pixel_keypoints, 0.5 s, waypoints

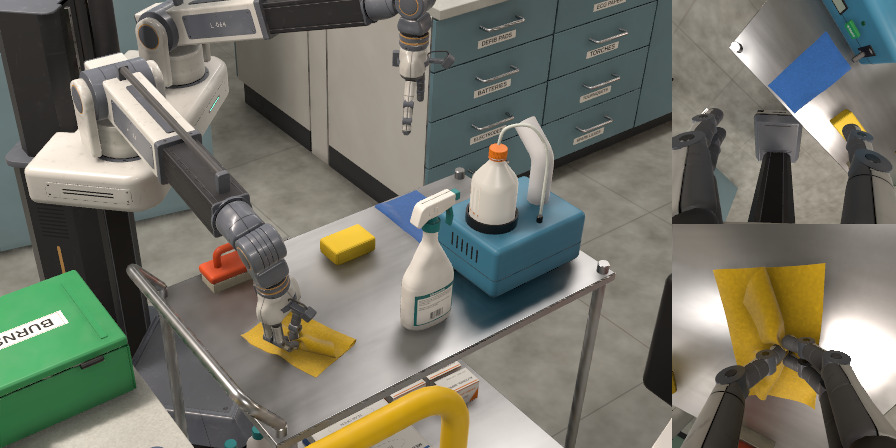R -82 205 1720, 16 68 72, -57 66 -49, 0, tips 0 -7 147, 12 6 147, -12 5 148. L 158 -238 2001, 1 82 57, -18 56 -81, 126, tips 0 75 145, 12 -74 147, -12 -74 147. Camera 2020, -1 -82 -57

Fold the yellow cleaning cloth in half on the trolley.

R440606500459658502449676498t500492499i500510499m500509499 L576251500569355500578306500
